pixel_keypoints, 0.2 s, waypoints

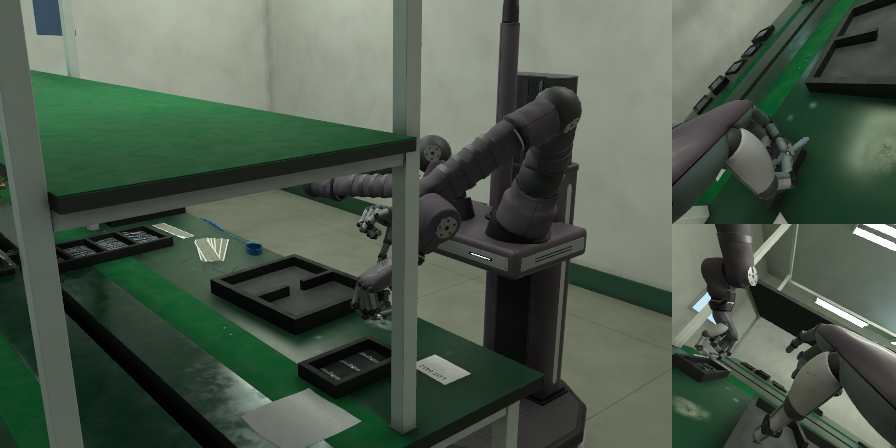R 84 56 1661, -45 71 -54, -31 -69 -65, 82, tips 15 -24 137, 15 110 140, 7 35 79, -9 32 70, -22 32 62. L 87 199 1432, 0 94 33, 99 -5 12, 0, tips 17 -30 121, 17 -50 123, 7 -37 68, -9 -35 59, -23 -35 54. Camera 671, -2 -96 -29

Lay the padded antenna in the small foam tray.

R545466500532542512515504506t500500500i500499500m500500500r500500500l500500500 L530576475536657477523660472t501496498i501506497m500500499r500500499l500500499
